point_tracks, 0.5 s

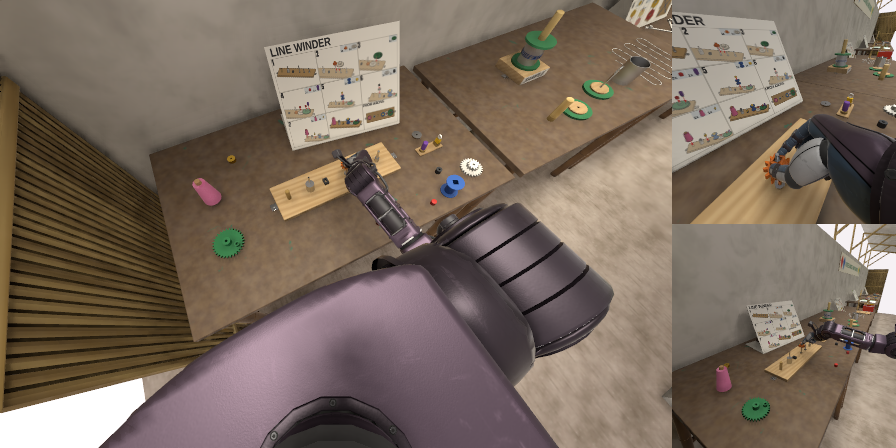R 37 -192 728, -47 -11 87, 70 -65 30, 3, tips 14 29 104, 14 52 105, 5 38 52, -9 36 47, -18 35 42. Base. Head -30 66. Camera 669, 0 -41 -91
0: (370.6, 155.4, 0.623)
1: (344.5, 163.1, 0.725)
2: (349.7, 158.8, 0.732)
3: (0.014, 0.029, 0.104)
4: (0.014, 0.052, 0.105)
5: (0.005, 0.038, 0.052)
6: (-0.009, 0.036, 0.047)
7: (-0.018, 0.035, 0.042)
base: (0.000, 0.000, 0.000)
head: (-0.524, 1.149)

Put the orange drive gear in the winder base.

0: (369.8, 159.0, 0.636)
1: (344.6, 165.7, 0.738)
2: (349.0, 162.1, 0.744)
3: (0.016, 0.043, 0.099)
4: (0.016, 0.036, 0.099)
5: (0.005, 0.037, 0.053)
6: (-0.009, 0.035, 0.047)
